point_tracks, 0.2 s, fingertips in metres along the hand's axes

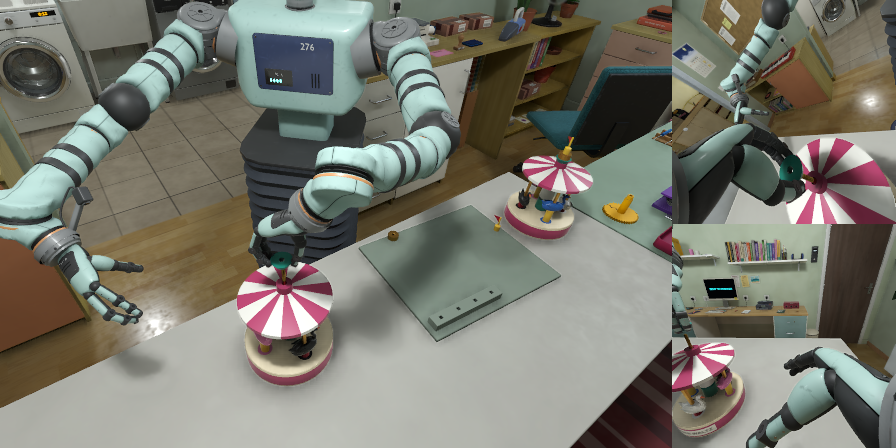R -325 108 646, 66 39 64, 30 64 -71, 81, tips 13 -10 103, 18 89 104, 3 90 105. L -88 57 639, -2 76 65, 99 11 -9, 27, tips 13 -19 104, 20 -58 105, 5 -58 105. Base. Camera 711, 2 -76 -65
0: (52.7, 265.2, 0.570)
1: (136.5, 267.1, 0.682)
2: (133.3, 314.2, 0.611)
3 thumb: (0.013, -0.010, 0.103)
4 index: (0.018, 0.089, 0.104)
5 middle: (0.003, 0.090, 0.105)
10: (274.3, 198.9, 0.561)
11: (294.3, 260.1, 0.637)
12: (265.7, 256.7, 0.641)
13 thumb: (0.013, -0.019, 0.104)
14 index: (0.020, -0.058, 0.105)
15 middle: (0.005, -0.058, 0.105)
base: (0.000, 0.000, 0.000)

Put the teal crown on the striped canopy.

0: (52.7, 265.2, 0.570)
1: (136.5, 267.2, 0.682)
2: (133.2, 314.2, 0.611)
10: (276.1, 198.7, 0.567)
11: (290.9, 261.0, 0.640)
12: (271.2, 258.7, 0.643)
13 thumb: (0.013, -0.026, 0.103)
14 index: (0.019, -0.055, 0.105)
15 middle: (0.005, -0.055, 0.104)
